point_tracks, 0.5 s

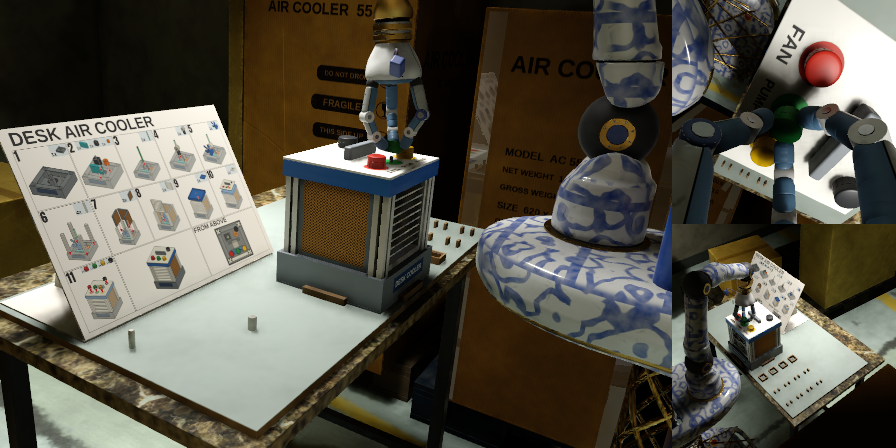R 93 -135 952, 4 96 27, -85 -11 51, 23, tips 0 -18 146, 18 11 147, -17 10 146. Base. Camera 437, 6 -95 -32
0: (392.1, 61.1, 0.919)
1: (405.4, 139.2, 0.941)
2: (381.4, 138.3, 0.963)
3: (0.000, -0.018, 0.146)
4: (0.018, 0.011, 0.147)
5: (-0.017, 0.010, 0.146)
base: (0.000, 0.000, 0.000)

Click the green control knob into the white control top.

0: (384.6, 70.1, 0.904)
1: (399.7, 145.9, 0.946)
2: (384.1, 145.3, 0.960)
3: (0.000, -0.010, 0.143)
4: (0.008, 0.004, 0.142)
5: (-0.009, 0.006, 0.143)
